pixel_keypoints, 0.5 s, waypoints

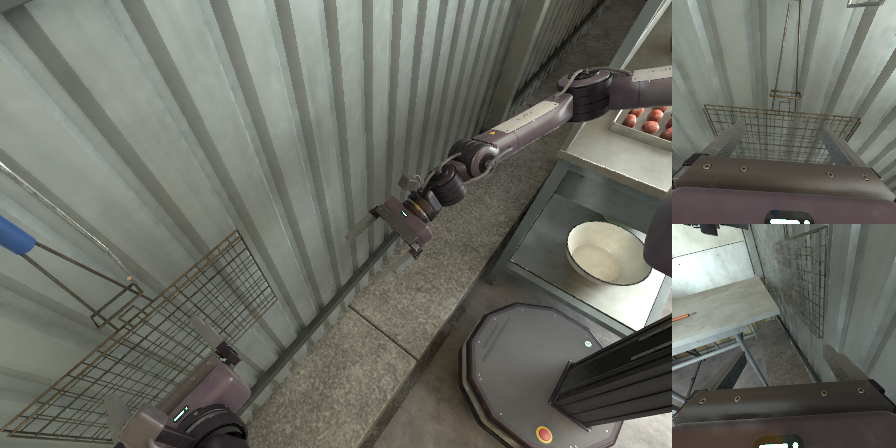R 65 63 693, -74 67 4, -52 -60 61, 110. L -216 171 422, -68 -30 67, 66 -65 38, 110. Camera 1616, -9 -57 -82

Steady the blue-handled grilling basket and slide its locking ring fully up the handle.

done
